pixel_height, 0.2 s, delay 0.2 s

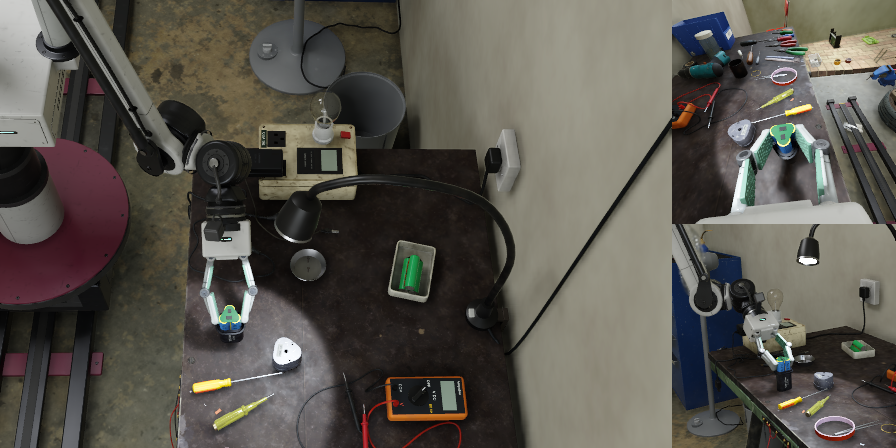R -90 1275 542, 7 54 -84, -100 1 -7, 33. Base. Camera 1345, 6 87 49, 100 -7 0

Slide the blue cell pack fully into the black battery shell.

R229315070500500500515
